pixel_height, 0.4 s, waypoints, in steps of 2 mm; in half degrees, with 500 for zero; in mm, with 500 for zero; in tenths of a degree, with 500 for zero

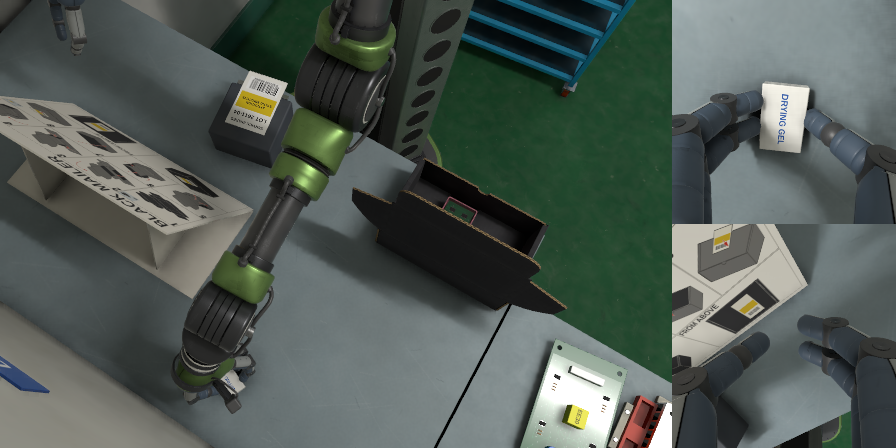R -428 828 602, -24 93 -29, -48 14 87, 22, tips 0 -20 145, 12 19 147, -12 19 146. L -167 993 63, 14 98 -11, -80 4 -60, 31, tips 0 24 145, 12 -24 146, -12 -24 146. Base. Camera 1812, 1 95 32, 100 -1 0

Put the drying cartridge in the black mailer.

R071038492500500500501t500500500i500500500m500500500 L224377419500497500485t500494498i500506499m500506499 B500500500
